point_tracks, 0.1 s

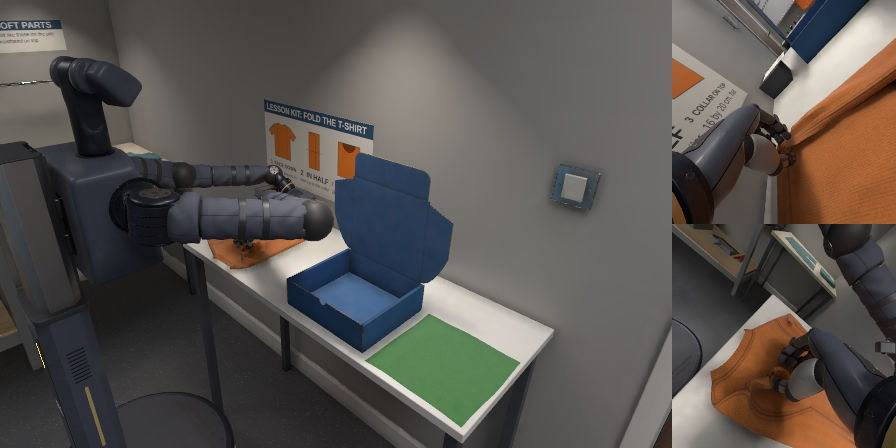R -293 70 1429, -9 86 50, -74 -39 54, 26, tips 15 25 125, 21 66 125, 4 67 125, -13 65 121, -28 66 110. L -94 3 1586, 34 88 34, -71 0 70, 21, tips 14 -28 125, 21 -64 125, 4 -65 125, -12 -60 121, -28 -62 109. Base. Camera 1549, 1 -90 -44
0: (242.3, 212.1, 1.369)
1: (247.3, 248.2, 1.416)
2: (238.1, 242.1, 1.441)
3: (0.015, 0.025, 0.125)
4: (0.021, 0.066, 0.125)
5: (0.004, 0.067, 0.125)
6: (-0.013, 0.065, 0.121)
7: (-0.028, 0.066, 0.110)
10: (295.8, 193.2, 1.545)
11: (304.6, 223.8, 1.601)
12: (312.3, 223.8, 1.572)
13: (0.014, -0.028, 0.125)
14: (0.021, -0.064, 0.125)
15: (0.004, -0.065, 0.125)
16: (-0.012, -0.060, 0.121)
17: (-0.028, -0.062, 0.109)
base: (0.000, 0.000, 0.000)

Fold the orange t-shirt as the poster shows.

0: (242.0, 212.3, 1.371)
1: (244.9, 247.3, 1.425)
2: (236.3, 240.7, 1.447)
3: (0.015, 0.027, 0.124)
5: (0.004, 0.066, 0.125)
6: (-0.013, 0.066, 0.122)
7: (-0.028, 0.068, 0.110)
10: (295.3, 192.0, 1.546)
11: (302.8, 222.2, 1.605)
12: (310.2, 222.8, 1.578)
13: (0.015, -0.030, 0.124)
15: (0.004, -0.064, 0.126)
16: (-0.013, -0.063, 0.122)
17: (-0.028, -0.066, 0.109)
